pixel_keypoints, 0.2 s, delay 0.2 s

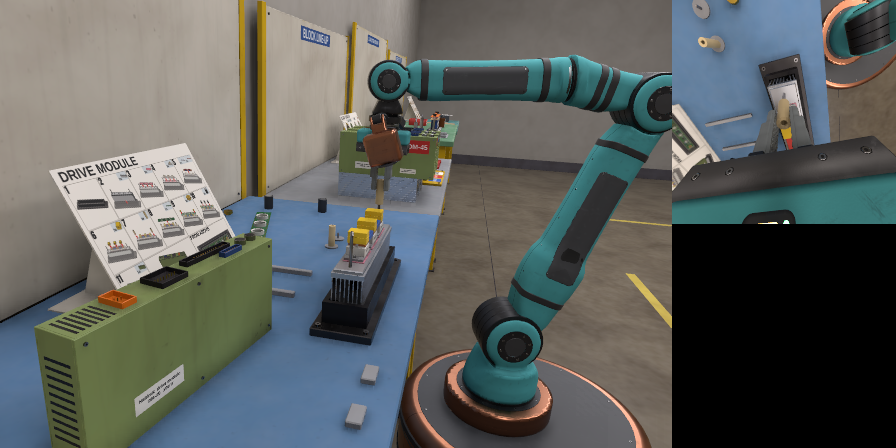R 100 -88 1101, -4 96 29, 96 12 -24, 17. Camera 433, 4 -96 -28

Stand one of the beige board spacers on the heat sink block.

R546388511538467509546468513
